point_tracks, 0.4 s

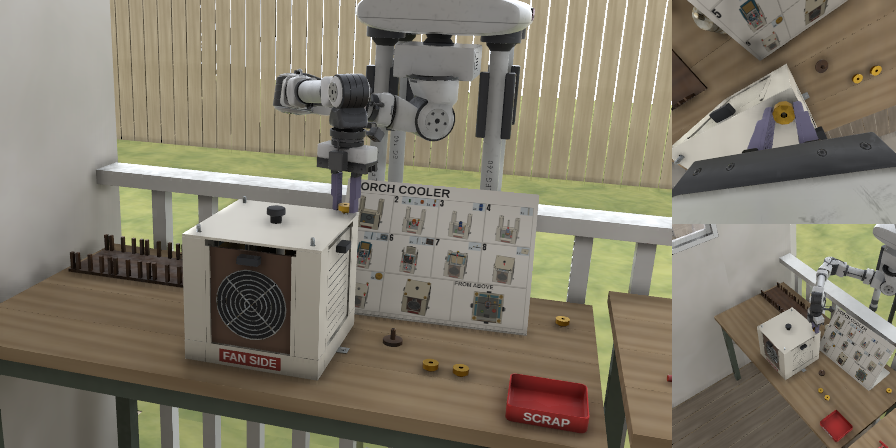R 19 -38 1504, -3 96 28, 86 17 -49, 27. Base. Camera 658, 3 -96 -29
0: (346.4, 144.2, 1.470)
1: (334.3, 202.1, 1.515)
2: (354.8, 205.9, 1.493)
base: (0.000, 0.000, 0.000)

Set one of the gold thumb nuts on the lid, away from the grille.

0: (346.6, 145.2, 1.471)
1: (341.9, 202.2, 1.525)
2: (347.1, 207.8, 1.485)
